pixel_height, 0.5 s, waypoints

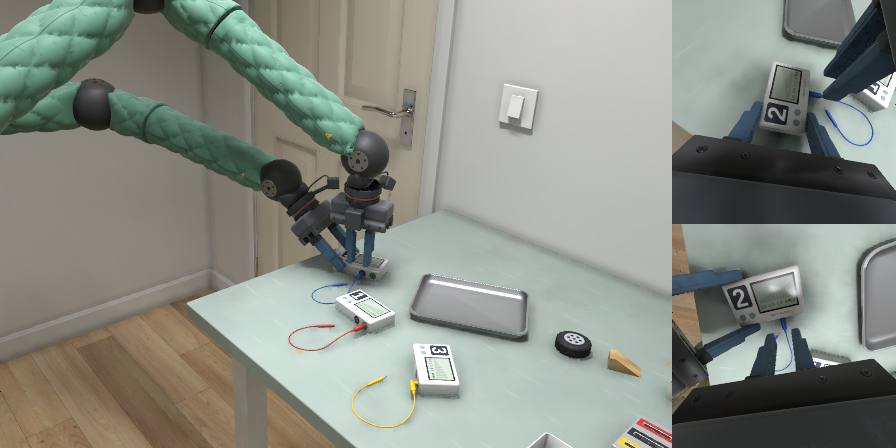R 64 535 1037, 0 100 0, 91 0 -41, 22. L 41 569 1102, 67 67 -31, -42 0 -91, 59. Camera 592, 1 41 91, 100 -3 0

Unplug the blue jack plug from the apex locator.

R359272021501500500500 L345256023501500500487
